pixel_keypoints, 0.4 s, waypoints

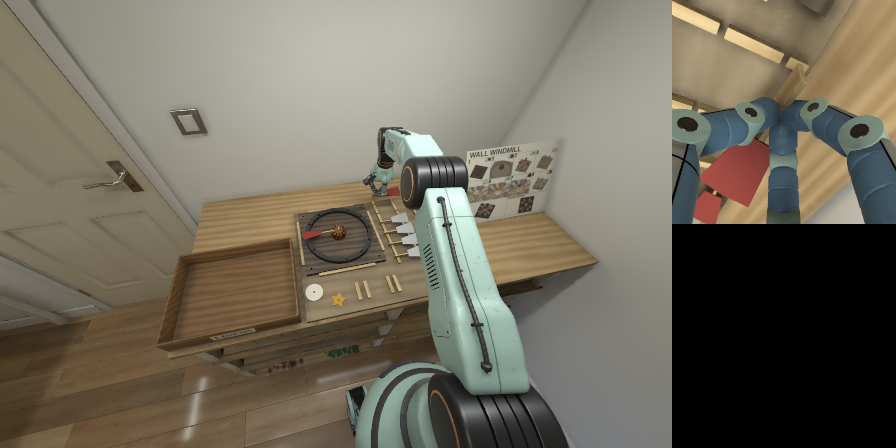R 178 -134 936, 0 56 83, -17 -81 56, 0, tips 0 -12 145, 5 2 146, -5 2 147. Base. Head -12 50. Camera 1562, 0 -64 -77

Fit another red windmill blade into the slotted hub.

R532430412527472408532458428t500524485i469483471m532483470 B500500500 E501500
